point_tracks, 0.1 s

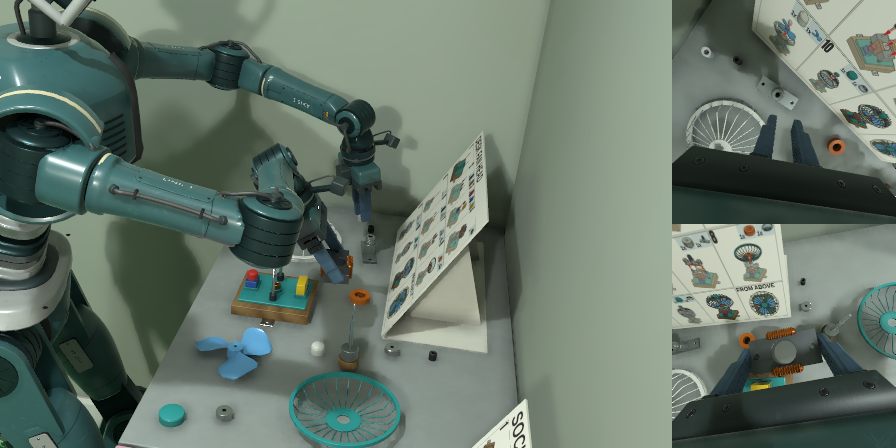R 0 66 1472, 49 78 40, -1 46 -89, 88. L 55 -25 1721, 8 85 52, 37 46 -81, 22. Base. Camera 882, 8 -88 -46
0: (300.6, 207.1, 1.424)
1: (335.5, 245.8, 1.520)
2: (334.9, 276.7, 1.425)
10: (357.6, 158.8, 1.659)
11: (365.8, 215.5, 1.704)
12: (357.7, 206.4, 1.738)
base: (0.000, 0.000, 0.000)

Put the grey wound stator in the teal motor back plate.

0: (277.9, 193.4, 1.451)
1: (314.7, 234.5, 1.539)
2: (310.3, 261.1, 1.452)
10: (357.5, 158.7, 1.659)
11: (365.7, 215.4, 1.704)
12: (357.6, 206.3, 1.738)
